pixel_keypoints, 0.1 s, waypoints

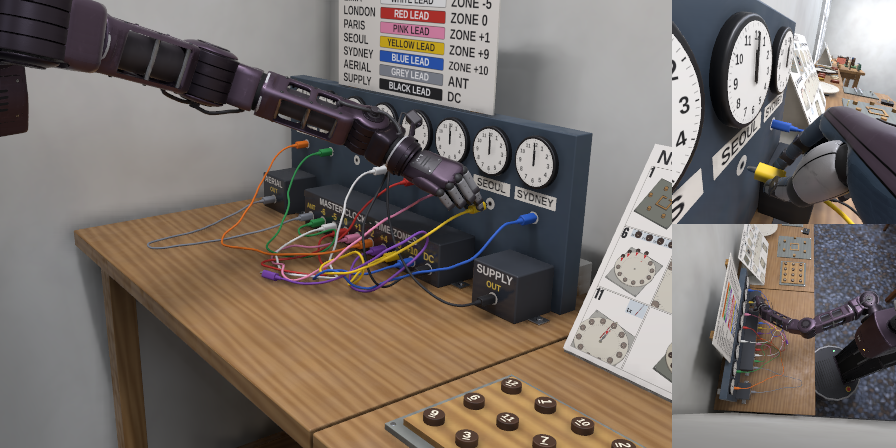R 211 -30 1244, 61 70 39, 51 3 -86, 2, tips 12 30 106, 14 51 106, 6 37 56, -8 34 51, -18 34 46. Base. Camera 492, 0 -95 -31

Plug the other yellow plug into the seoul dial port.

R595384506635468503642468506t501511496i501491497m500500499r500501499l500500499 B500500499
